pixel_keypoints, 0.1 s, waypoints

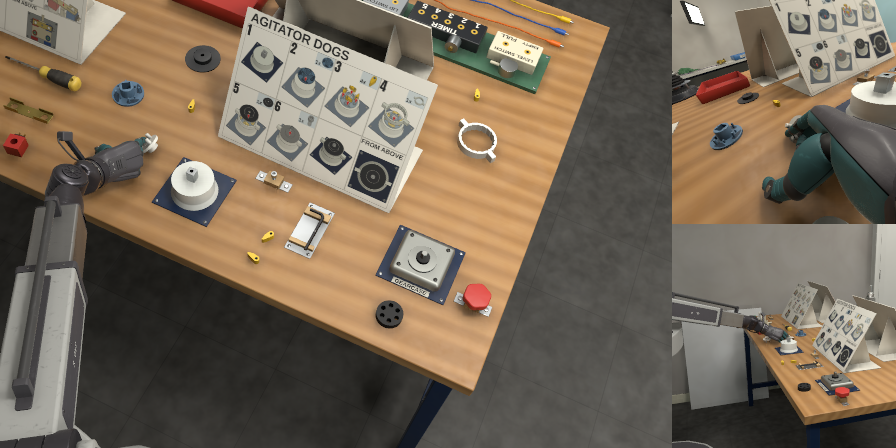R -463 -172 1645, -27 -32 91, 95 -22 21, 41, tips 15 9 122, 15 93 121, 6 37 88, -8 31 76, -18 32 68. Camera 1377, 7 -51 -86

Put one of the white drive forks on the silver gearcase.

R288402491272386492304377492t500500500i500497501m500501502r499501502l500500504
